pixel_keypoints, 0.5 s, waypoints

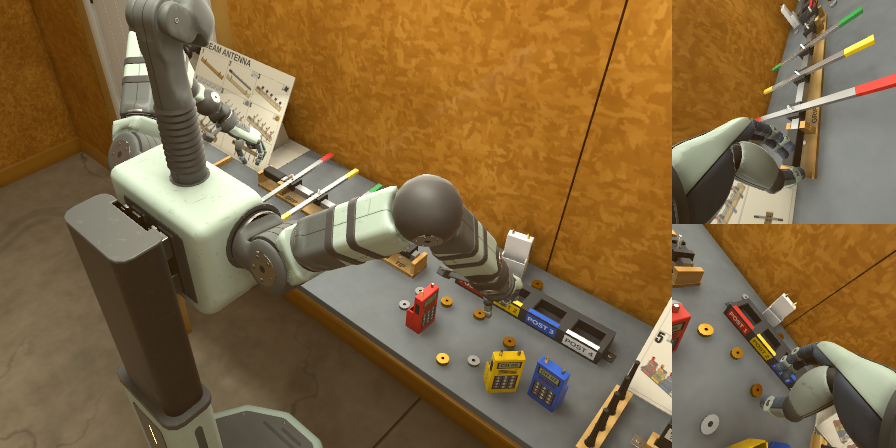R 316 163 1177, 2 76 65, 67 -50 56, 33, tips 13 17 104, 20 62 105, 5 62 105, -8 34 55. L -233 -175 1629, 0 76 65, -100 4 -6, 21, tips 12 -22 105, 20 -56 105, 6 -56 105, -8 -33 55. Base. Camera 1031, -2 -76 -65

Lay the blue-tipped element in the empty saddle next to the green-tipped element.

R667556500651631501662610499t500500500i500500500m500501500r500500500 L364334552363393544376385554t500500500i500500500m500500500r500500499 B500500500
